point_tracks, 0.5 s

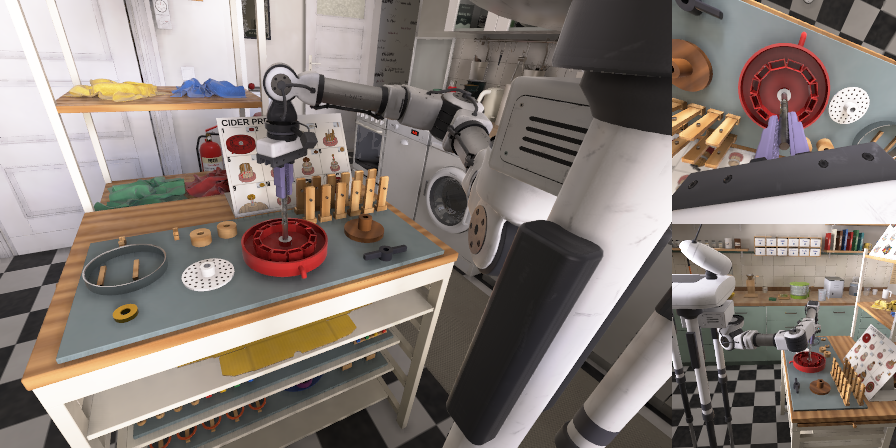R -116 -75 715, -5 87 49, -53 39 -75, 13. Base. Camera 477, 5 -87 -49
0: (281.6, 136.1, 0.656)
1: (288.0, 187.3, 0.727)
2: (278.3, 191.9, 0.702)
base: (0.000, 0.000, 0.000)

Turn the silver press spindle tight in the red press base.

0: (281.5, 136.0, 0.656)
1: (287.6, 190.0, 0.714)
2: (278.8, 189.1, 0.716)
